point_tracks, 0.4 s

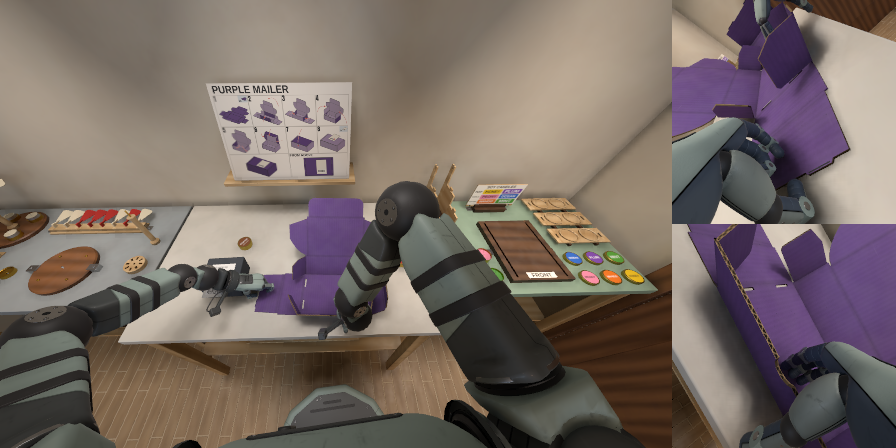R 18 284 690, 4 77 64, -25 -61 75, 73, tips 13 -3 104, 17 82 105, 3 82 105, -10 83 102. L -249 237 762, 12 62 77, -94 31 -10, 17, tips 14 -19 90, 14 -61 91, 5 -36 62, -8 -34 56. Base. Camera 727, 0 -66 -75
0: (339.6, 292.9, 0.614)
1: (345.0, 329.8, 0.655)
2: (336.9, 302.0, 0.725)
3: (0.013, -0.003, 0.104)
4: (0.017, 0.082, 0.105)
5: (0.003, 0.082, 0.105)
6: (-0.010, 0.083, 0.102)
10: (246.8, 277.4, 0.669)
11: (256.4, 294.6, 0.760)
12: (267.1, 290.9, 0.764)
13: (0.014, -0.019, 0.090)
14: (0.014, -0.061, 0.091)
15: (0.005, -0.036, 0.062)
16: (-0.008, -0.034, 0.056)
base: (0.000, 0.000, 0.000)

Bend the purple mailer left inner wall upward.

0: (339.7, 294.2, 0.623)
1: (345.4, 332.2, 0.658)
2: (337.2, 304.6, 0.732)
3: (0.013, -0.004, 0.105)
4: (0.017, 0.081, 0.105)
5: (0.003, 0.084, 0.108)
10: (249.0, 277.6, 0.671)
11: (258.0, 294.9, 0.762)
12: (269.3, 290.9, 0.766)
13: (0.012, -0.016, 0.092)
16: (-0.008, -0.034, 0.055)
